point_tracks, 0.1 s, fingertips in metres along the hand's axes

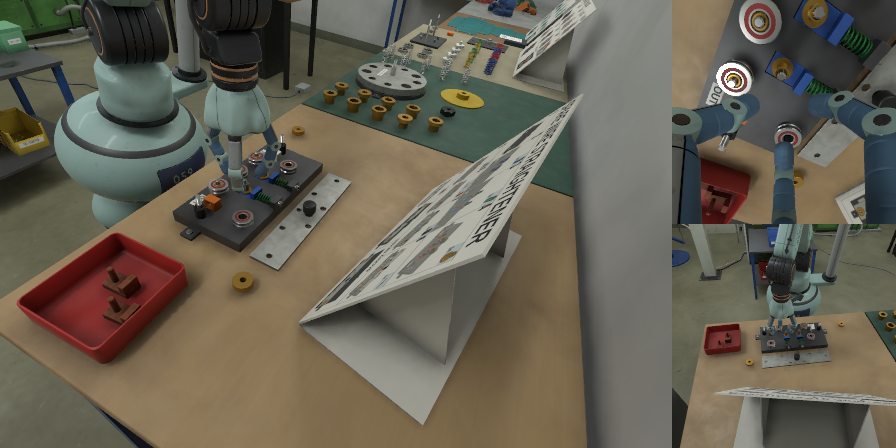R -154 -83 563, -13 72 69, 89 39 -24, 45, tips 0 -31 147, 27 15 146, -27 16 146. Base. Camera 423, 12 -72 -68
0: (236.4, 102.4, 0.480)
1: (225.5, 165.3, 0.571)
2: (258.1, 179.5, 0.555)
3 thumb: (0.000, -0.031, 0.147)
4 index: (0.027, 0.015, 0.146)
5 middle: (-0.027, 0.016, 0.146)
base: (0.000, 0.000, 0.000)

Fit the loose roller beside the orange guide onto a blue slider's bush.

0: (235.8, 116.6, 0.457)
1: (224.5, 180.0, 0.547)
2: (258.8, 195.3, 0.531)
3 thumb: (0.000, -0.031, 0.146)
